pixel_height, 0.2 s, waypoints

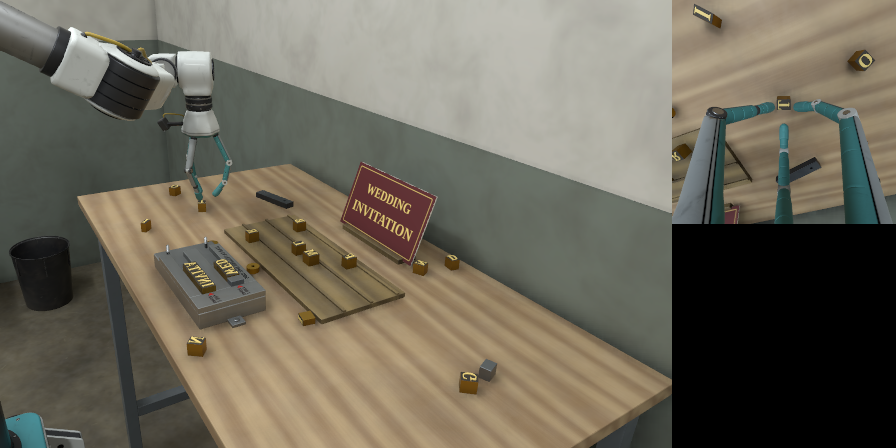R -303 482 1275, 0 100 0, 30 0 95, 34, tips 0 -23 200, 20 12 200, -20 12 200. Base. Camera 529, 1 40 92, 100 -3 0

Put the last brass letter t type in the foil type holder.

R205193042500499500499t500500500i500500500m500500500 B500500500
